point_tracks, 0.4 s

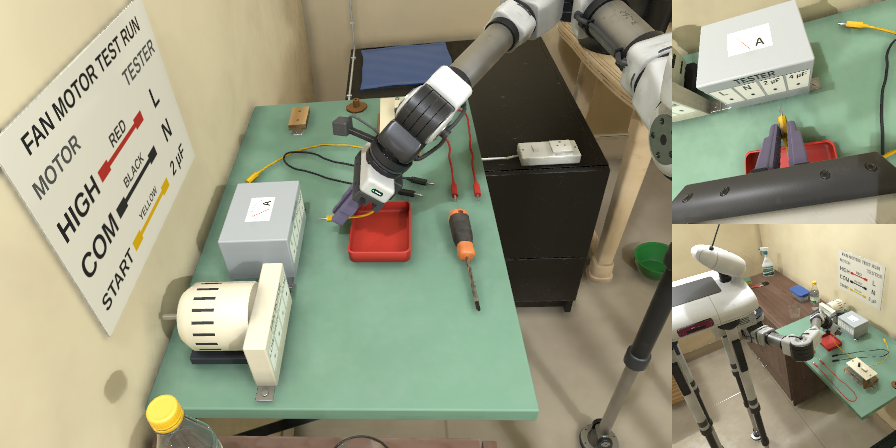R 8 -18 898, -53 62 59, 6 -66 75, 11. Base. Camera 1485, -11 -75 -65
0: (381.4, 163.2, 0.828)
1: (339.2, 218.4, 0.887)
2: (340.2, 206.5, 0.910)
base: (0.000, 0.000, 0.000)

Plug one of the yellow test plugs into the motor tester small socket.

0: (375.6, 164.5, 0.830)
1: (334.1, 217.3, 0.893)
2: (334.8, 209.5, 0.908)
